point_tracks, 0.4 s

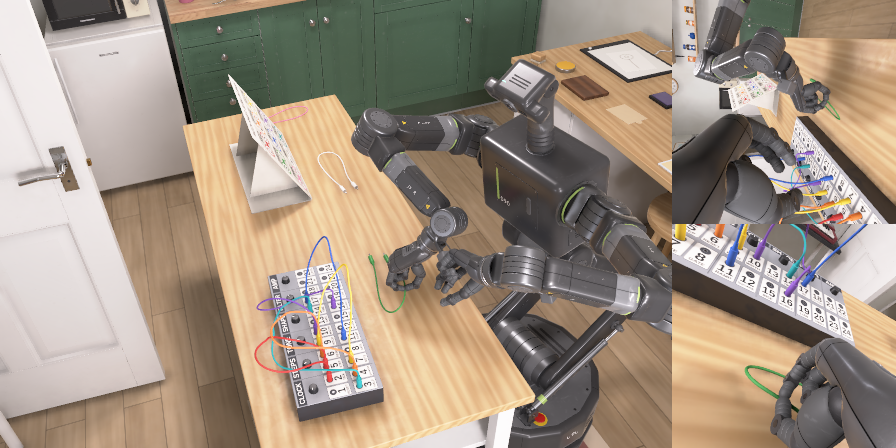R 170 166 1622, 6 81 58, -100 3 7, 0, tips 18 39 107, 19 51 108, 6 45 62, -10 43 56, -22 42 51. L 218 138 1303, -60 62 51, -1 63 -77, 24, tips 15 -27 124, 24 -66 125, 6 -66 125, -10 -41 66, -21 -39 59. Base. Camera 1213, -6 -77 -63
0: (403.3, 251.4, 1.553)
1: (407.4, 289.4, 1.621)
2: (399.3, 289.5, 1.623)
3: (0.018, 0.039, 0.107)
4: (0.019, 0.051, 0.108)
5: (0.006, 0.045, 0.062)
6: (-0.010, 0.043, 0.056)
7: (-0.022, 0.042, 0.051)
10: (486.6, 256.8, 1.241)
11: (445.0, 300.2, 1.286)
12: (442.4, 284.4, 1.320)
13: (0.015, -0.027, 0.124)
14: (0.024, -0.066, 0.125)
15: (0.006, -0.066, 0.125)
16: (-0.010, -0.041, 0.066)
17: (-0.021, -0.039, 0.059)
base: (0.000, 0.000, 0.000)

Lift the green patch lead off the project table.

0: (391.8, 222.5, 1.566)
1: (394.6, 261.2, 1.636)
2: (386.7, 261.2, 1.637)
3: (0.021, 0.061, 0.092)
4: (0.024, 0.032, 0.093)
5: (0.006, 0.045, 0.063)
6: (-0.010, 0.044, 0.056)
10: (486.5, 256.9, 1.241)
11: (444.9, 300.4, 1.286)
12: (442.3, 284.5, 1.320)
15: (0.006, -0.067, 0.126)
